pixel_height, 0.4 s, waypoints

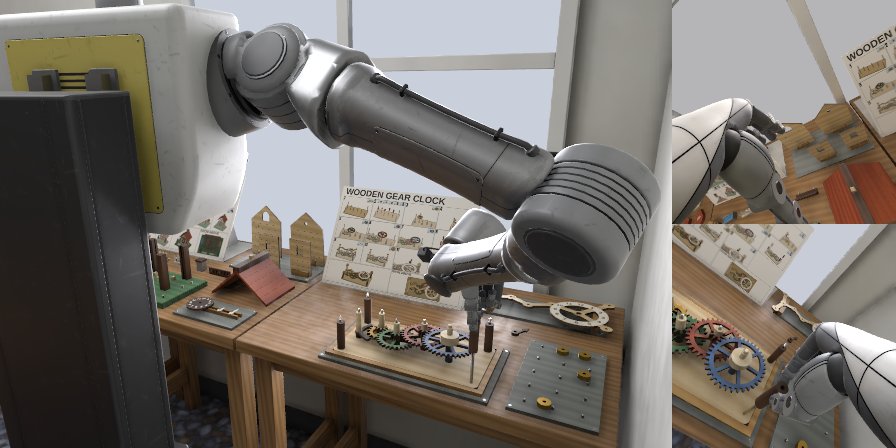R 255 466 886, 0 100 2, 48 -2 87, 3, tips 16 37 134, 17 64 135, 7 48 68, -11 47 60. L -285 237 1385, 0 100 0, -33 0 -94, 104, tips 9 10 133, 25 -112 135, 7 -113 135, -11 -113 131. Base. Camera 607, -1 29 96, 100 2 0

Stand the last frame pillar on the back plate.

R474331120500500500497t500513496i502486495m500500500r500500500 L231160370500500500500 B500500500
